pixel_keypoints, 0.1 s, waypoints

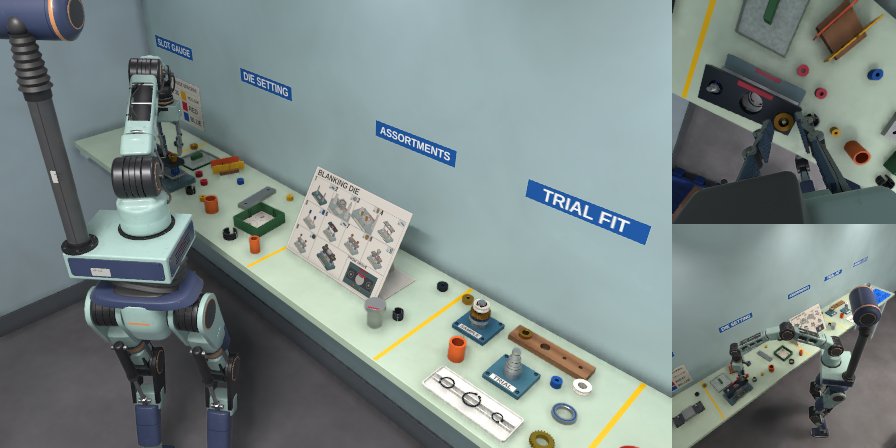R -606 -277 2199, 0 84 54, 100 2 -2, 40. Base. Camera 1089, 0 -85 -53

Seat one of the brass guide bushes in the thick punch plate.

R332342500331387500342387500 B500500500
